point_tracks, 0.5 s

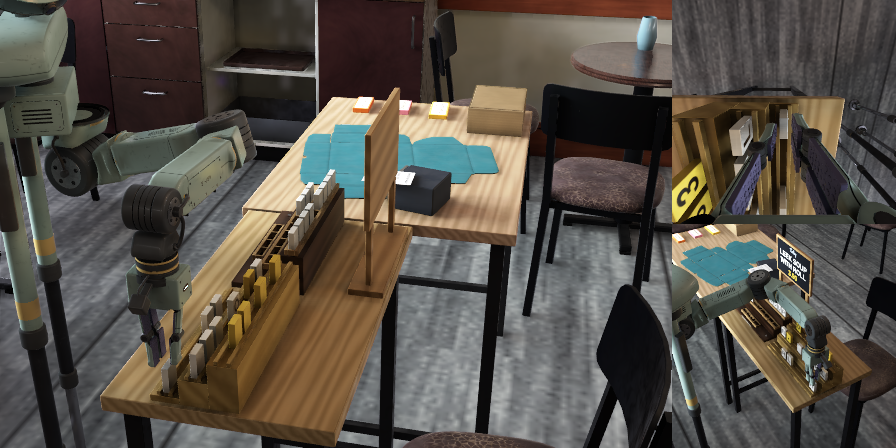R -267 200 1368, 0 90 43, -97 -10 21, 19. Base. Camera 852, 0 -90 -43
0: (158.5, 283.5, 1.317)
1: (176.4, 351.9, 1.364)
2: (153.5, 348.7, 1.372)
base: (0.000, 0.000, 0.000)

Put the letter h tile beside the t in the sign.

0: (159.4, 293.7, 1.325)
1: (177.2, 361.4, 1.372)
2: (154.4, 358.1, 1.380)
